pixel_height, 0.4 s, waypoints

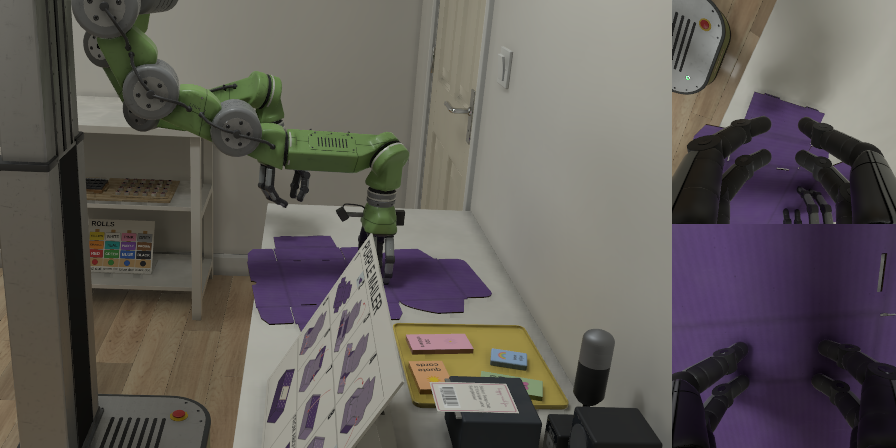R 115 671 1558, -3 100 -1, -14 1 99, 66, tips 18 -41 147, 18 40 146, -18 36 146, -18 -44 146. L -80 583 1751, 26 97 1, 83 -23 50, 25, tips 18 21 147, 18 -20 147, -18 -20 147, -18 20 147. Base. Camera 689, 2 34 94, 100 -5 0

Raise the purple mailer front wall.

R369261012501506503501t500500500i500500500m500511502r500505500 L280201094515554495501t500500500i500499500m500499500r500500500 B500500500
